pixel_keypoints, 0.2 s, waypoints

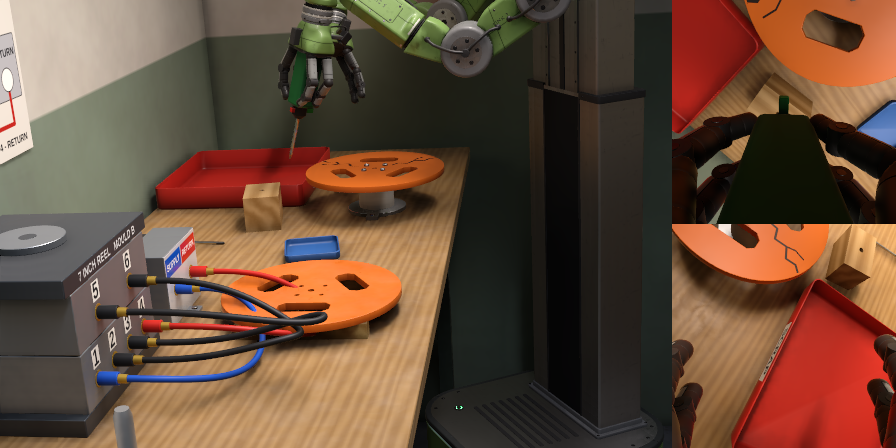R -17 -306 2339, -7 96 -28, -91 -17 -37, 126, tips 18 -74 147, 18 74 147, -18 74 147, -18 -74 147. L -68 -250 2044, -19 92 33, 58 38 -72, 35, tips 19 25 146, 18 -26 146, -18 -25 146, -18 24 146. Base. Camera 617, -7 -95 -30

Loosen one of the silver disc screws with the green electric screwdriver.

R495224500521307500462285500 L502214503509306508490302497t499464482i500549471m500549471r500453472 B500500500
